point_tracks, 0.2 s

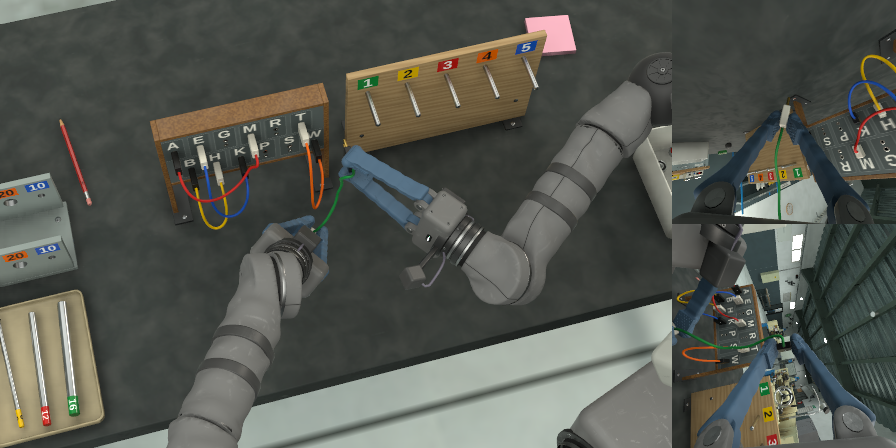R 25 -79 1508, -80 -58 16, 10 -40 -91, 21. L -36 12 1642, 19 -27 95, -77 -64 -3, 9. Camera 1585, 0 -46 -89
0: (425.9, 215.5, 1.488)
1: (351.5, 171.0, 1.526)
2: (355.1, 157.5, 1.489)
10: (292.0, 255.1, 1.529)
11: (302.8, 224.9, 1.642)
12: (317.9, 237.3, 1.643)

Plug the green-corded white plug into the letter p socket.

0: (435.4, 214.3, 1.503)
1: (362.1, 167.2, 1.531)
2: (363.9, 160.7, 1.512)
10: (289.4, 245.4, 1.527)
11: (302.0, 222.8, 1.643)
12: (309.4, 234.2, 1.644)
